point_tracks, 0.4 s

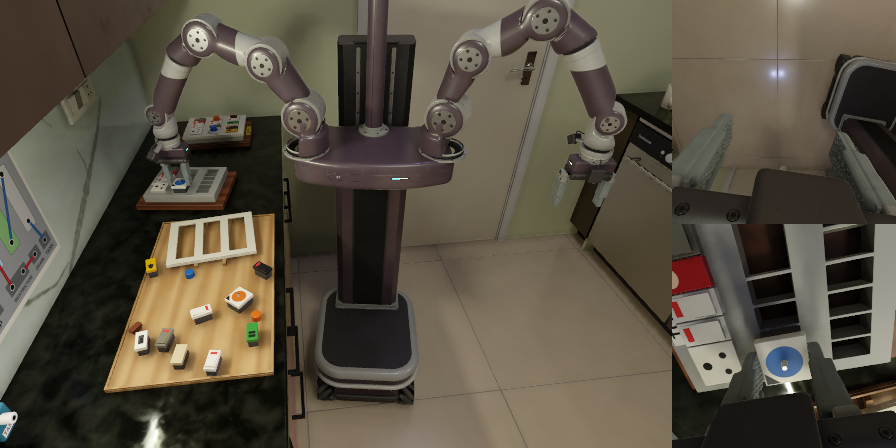R -489 -136 1334, 2 79 61, 100 -1 -3, 44. L 623 -63 1103, 2 79 61, -100 -2 6, 94. Base. Camera 770, -2 -79 -61
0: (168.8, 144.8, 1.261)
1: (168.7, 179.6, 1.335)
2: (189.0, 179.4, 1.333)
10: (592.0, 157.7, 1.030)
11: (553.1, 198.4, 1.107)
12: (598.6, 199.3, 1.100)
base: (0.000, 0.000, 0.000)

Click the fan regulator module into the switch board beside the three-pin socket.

0: (169.6, 147.1, 1.265)
1: (171.0, 181.6, 1.339)
2: (188.1, 181.5, 1.338)
10: (592.0, 157.8, 1.030)
11: (553.1, 198.4, 1.107)
12: (598.6, 199.3, 1.100)
